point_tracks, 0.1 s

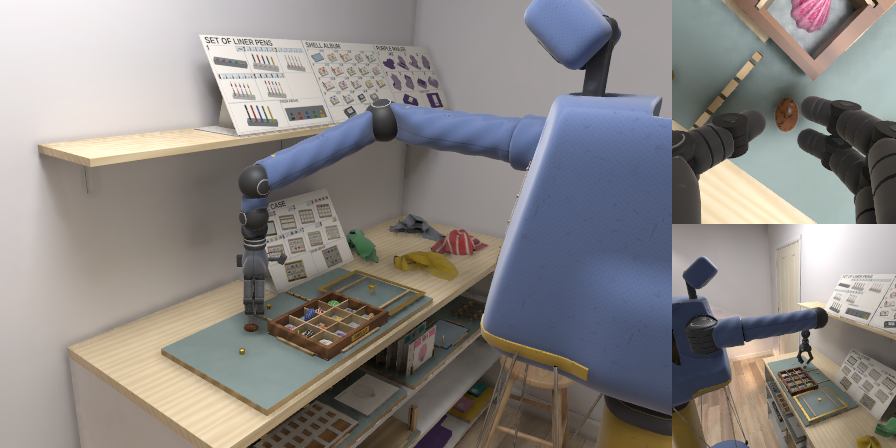R -222 231 1510, -2 95 30, 4 30 -95, 27, tips 0 -27 175, 15 23 177, -15 23 177. Base. Camera 772, 3 -95 -30
0: (254.5, 265.7, 1.474)
1: (256.2, 302.0, 1.533)
2: (254.5, 309.6, 1.488)
3: (0.000, -0.027, 0.175)
4: (0.015, 0.023, 0.177)
5: (-0.015, 0.023, 0.177)
base: (0.000, 0.000, 0.000)

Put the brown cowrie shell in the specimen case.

0: (250.4, 270.4, 1.475)
1: (252.0, 306.1, 1.536)
2: (249.5, 314.4, 1.488)
3: (0.000, -0.028, 0.176)
4: (0.015, 0.027, 0.178)
5: (-0.015, 0.027, 0.178)
